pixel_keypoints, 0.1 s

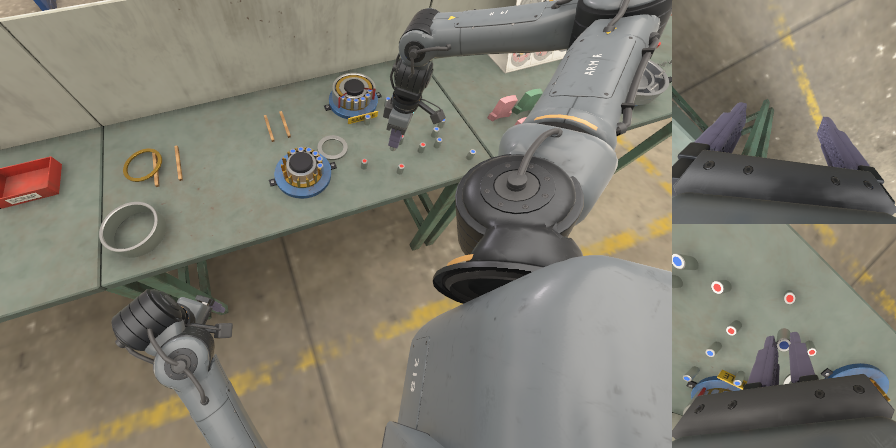R 170 -241 813, 0 43 90, -40 83 -40, 18. L -279 233 612, 0 44 90, -29 86 -42, 94. Base. Head -73 64. Camera 737, 0 -44 -90

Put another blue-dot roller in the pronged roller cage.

R553320473547367474544377478 L342650500
